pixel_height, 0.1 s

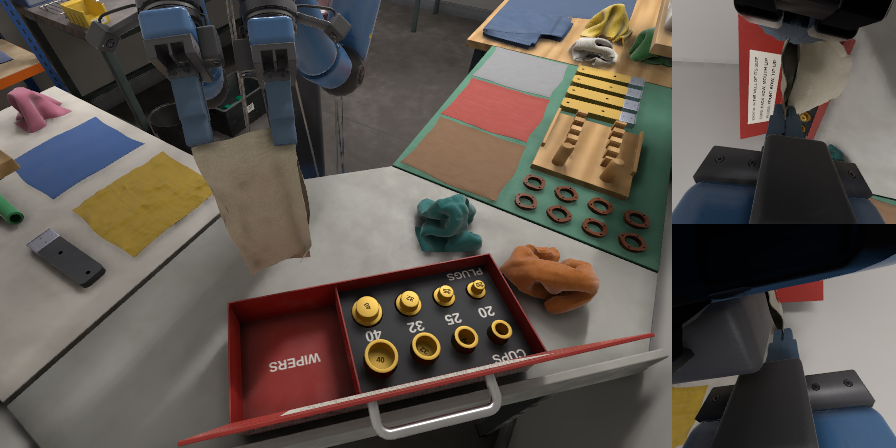R -167 257 352, 18 70 -69, 14 -72 -68, 2. L -69 275 371, 11 70 -70, -14 71 69, 5. Base. Camera 625, -1 77 64, 100 2 0

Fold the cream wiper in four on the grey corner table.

R209149342504500501498 L290149326503500500495 B500500500
